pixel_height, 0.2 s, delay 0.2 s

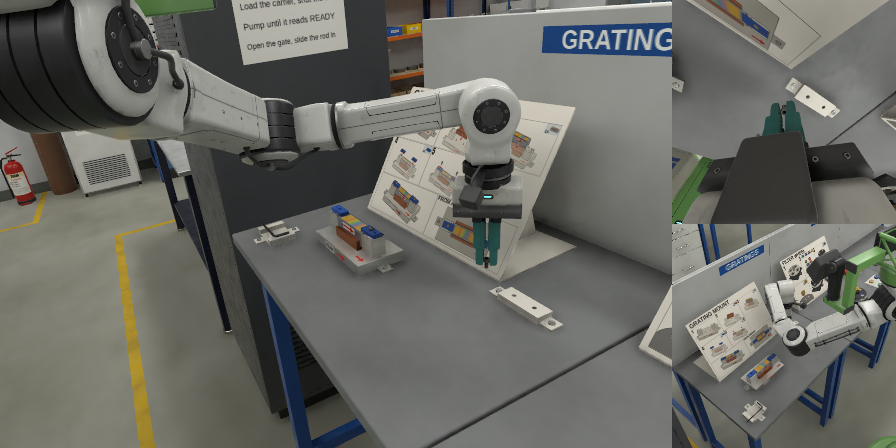R 194 371 638, 1 100 0, 94 -1 -33, 9. Base. Camera 447, -5 42 91, 99 11 0

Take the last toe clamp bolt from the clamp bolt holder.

R433230088499423500491 B500500500
